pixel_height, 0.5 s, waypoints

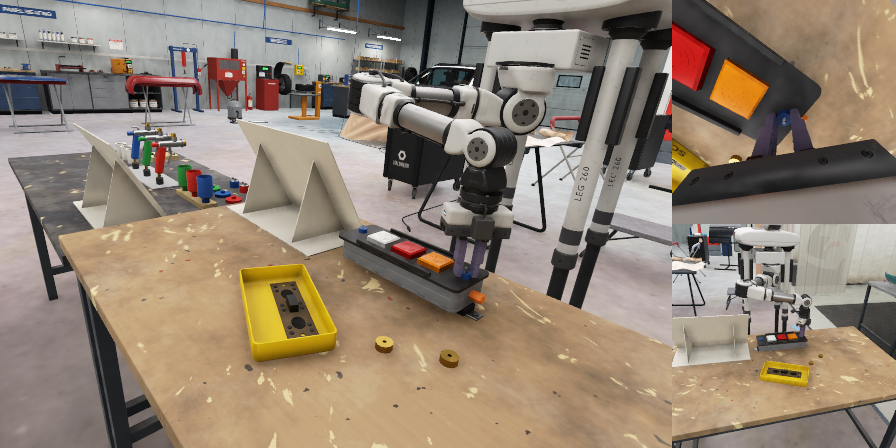R 259 324 653, 0 100 0, 100 0 -1, 19. Base. Camera 407, 2 36 93, 100 -6 0

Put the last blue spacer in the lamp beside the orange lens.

R465268084500500500514 B500500500
